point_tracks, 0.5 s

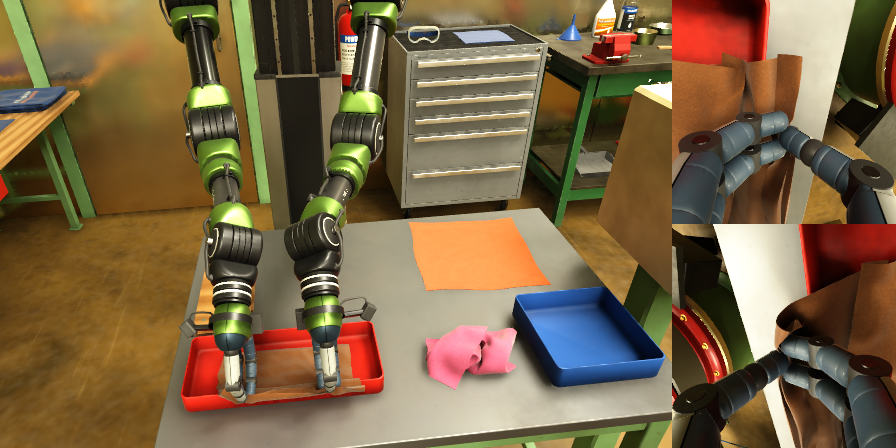R -150 270 793, 8 98 20, 2 -20 98, 0, tips 0 -5 142, 12 7 144, -12 6 144. L -11 257 805, 8 96 25, 11 24 -96, 0, tips 0 5 142, 12 -6 145, -12 -5 144. Base. Camera 1560, -4 -84 -54
0: (231.9, 321.7, 0.769)
1: (239.8, 395.6, 0.783)
2: (242.3, 388.9, 0.802)
3: (0.000, -0.005, 0.142)
4: (0.012, 0.007, 0.144)
5: (-0.012, 0.006, 0.144)
10: (321.9, 313.6, 0.775)
11: (329.0, 385.2, 0.795)
12: (327.9, 378.4, 0.814)
13: (0.000, 0.005, 0.142)
14: (0.012, -0.006, 0.145)
15: (-0.012, -0.005, 0.144)
base: (0.000, 0.000, 0.000)

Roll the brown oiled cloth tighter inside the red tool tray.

0: (232.0, 322.0, 0.769)
1: (239.8, 395.9, 0.783)
2: (242.4, 389.2, 0.802)
3: (0.000, 0.009, 0.134)
4: (0.012, -0.006, 0.138)
5: (-0.012, -0.006, 0.139)
13: (0.000, -0.009, 0.134)
14: (0.012, 0.006, 0.139)
15: (-0.012, 0.007, 0.139)
